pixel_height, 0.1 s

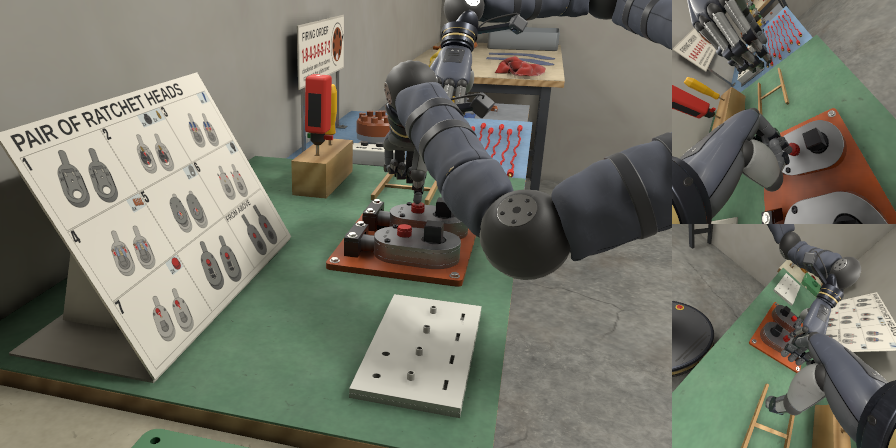R 216 268 1175, 0 100 0, -33 0 -95, 68, tips 15 5 124, 21 88 126, 4 88 125, -12 88 122, -27 91 109. L 131 353 1021, 0 100 0, -12 0 -99, 0, tips 21 -44 80, 17 -49 125, 6 -43 75, -10 -40 67, -22 -39 60. Base. Camera 422, 0 37 93, 100 0 0

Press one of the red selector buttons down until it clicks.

R454123154500500500501t500500500i500500500m500500500r500500500l500501500 L416190078500500500500t500500500i500499500m500500500r500500500l501500500 B500500500
